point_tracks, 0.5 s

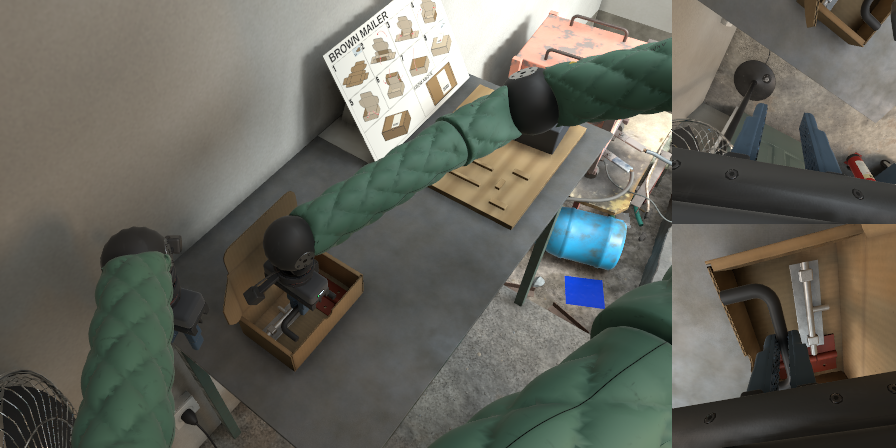R -68 152 1095, 2 59 81, -79 -49 37, 11. L -238 177 909, 8 62 78, 94 20 -26, 35. Camera 1041, -6 -61 -79
0: (293.9, 270.9, 0.998)
1: (305.2, 308.4, 1.089)
2: (292.6, 299.5, 1.101)
10: (158.3, 295.7, 0.816)
11: (198.2, 340.8, 0.902)
12: (167.3, 331.8, 0.916)

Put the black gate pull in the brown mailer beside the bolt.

0: (294.1, 280.8, 1.026)
1: (303.0, 314.9, 1.119)
2: (295.0, 309.3, 1.127)
10: (157.8, 296.6, 0.816)
11: (197.9, 341.6, 0.902)
12: (167.0, 332.6, 0.916)
